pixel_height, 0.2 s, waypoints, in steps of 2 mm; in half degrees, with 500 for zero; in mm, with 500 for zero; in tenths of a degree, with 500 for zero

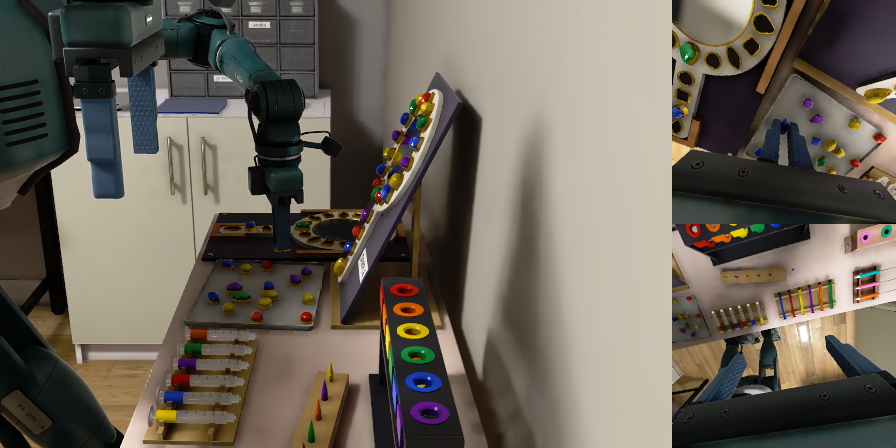R -162 169 590, 0 100 0, 1 0 -100, 110. L -79 435 1085, 1 100 0, 25 0 -97, 12. Base. Camera 1290, 0 35 94, 100 -1 0

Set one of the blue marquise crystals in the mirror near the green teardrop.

R128157561 L296227429500472500488 B500500500
